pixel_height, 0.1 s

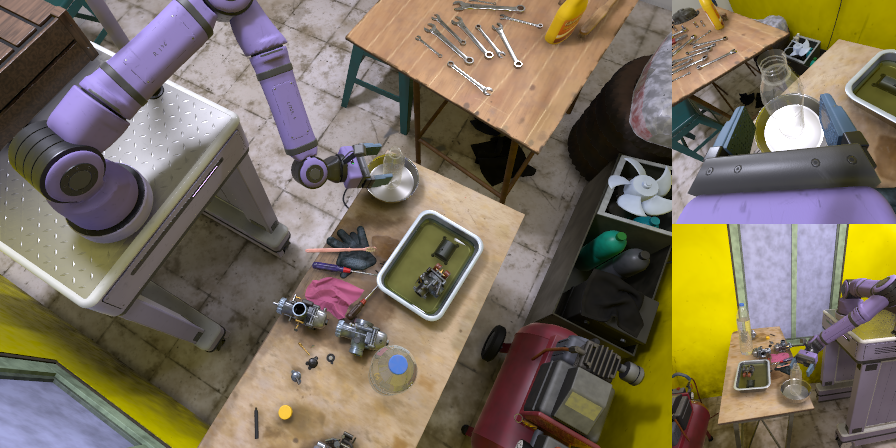R 62 968 561, 92 31 25, 27 0 -96, 80. Camera 1099, -5 92 38, 100 5 0

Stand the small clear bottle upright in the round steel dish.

R367163146500500500500
